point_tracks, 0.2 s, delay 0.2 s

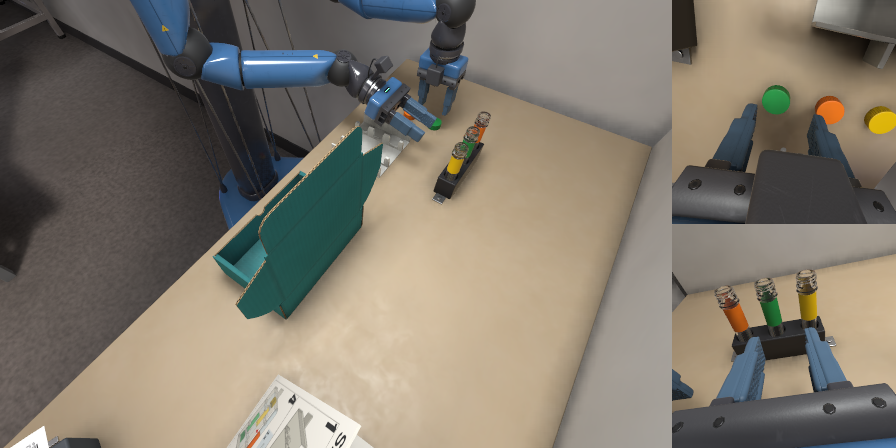R 188 -209 737, 79 61 -9, -59 69 -43, 43. L 243 -296 843, 6 56 83, -81 -46 37, 55. Base. Camera 617, -3 -54 -84
0: (377.9, 94.2, 0.749)
1: (429.1, 118.1, 0.751)
2: (415.1, 134.7, 0.724)
10: (443.2, 56.2, 0.744)
11: (419.9, 98.1, 0.857)
12: (447.8, 108.0, 0.829)
base: (0.000, 0.000, 0.000)

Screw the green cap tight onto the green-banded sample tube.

0: (395.3, 108.6, 0.766)
1: (447.0, 129.5, 0.761)
2: (433.8, 146.2, 0.734)
10: (448.5, 63.5, 0.748)
11: (423.0, 103.1, 0.861)
12: (450.4, 114.2, 0.836)
